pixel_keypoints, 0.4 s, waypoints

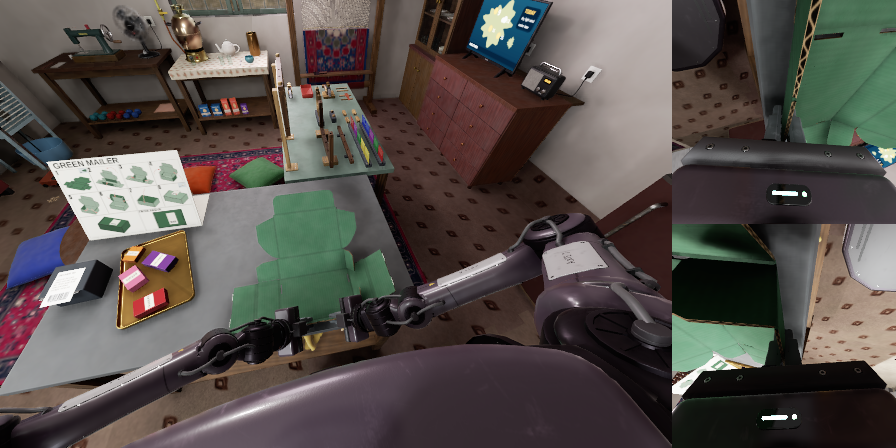R -6 284 677, -56 33 76, 17 94 -29, 3. L -82 296 670, 42 19 89, -17 -94 29, 7. Base. Head -15 52. Camera 1522, 1 -62 -78

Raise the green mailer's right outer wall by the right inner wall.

R522637501496634499498642502 L445660495470636498472657493 B500500500
